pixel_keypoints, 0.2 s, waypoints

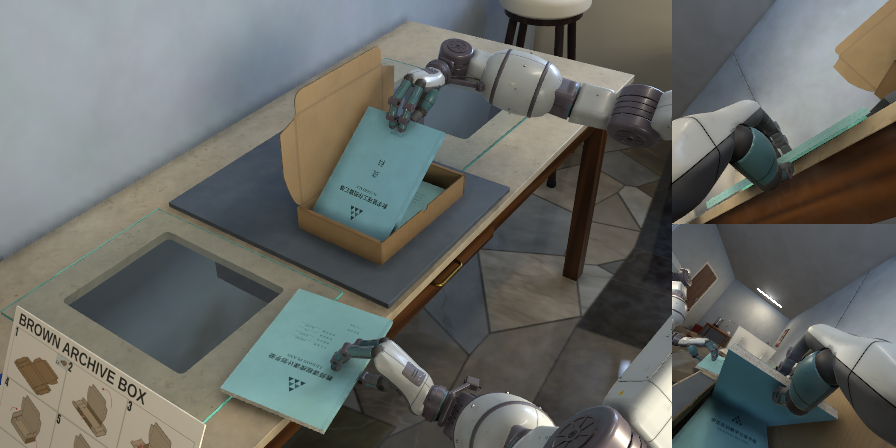R 146 -224 1813, -48 88 -6, -42 -29 -86, 8, tips 23 35 153, 31 63 152, 6 63 152. L 22 264 1489, -79 14 60, 42 83 36, 13, tips 22 -39 151, 30 -71 154, 5 -73 155. Base. Camera 1102, -4 -81 -59

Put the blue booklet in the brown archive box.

R592295515569366514566361517t503529491i498489495m500497499 L563707500512718499508706502t502480494i499518493m502514493 B500500500
